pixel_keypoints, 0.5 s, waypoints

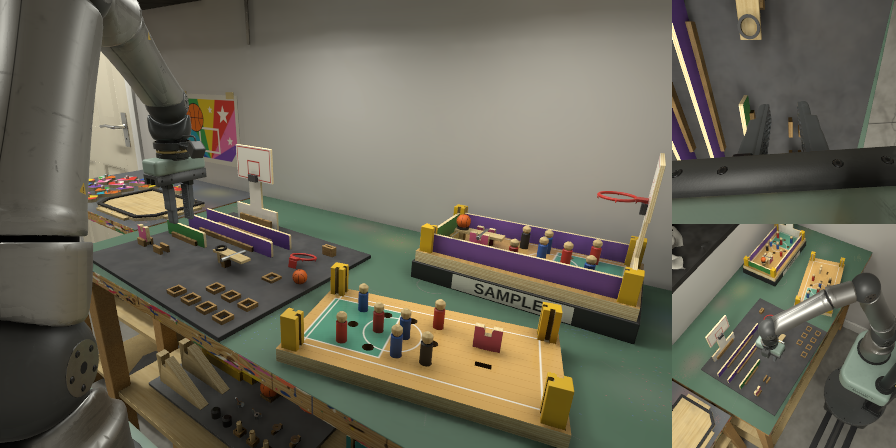R -320 -18 849, 0 95 33, -58 26 -77, 26. Base. Camera 1221, 1 -94 -33

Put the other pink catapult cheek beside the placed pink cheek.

R297401585315477580296484584
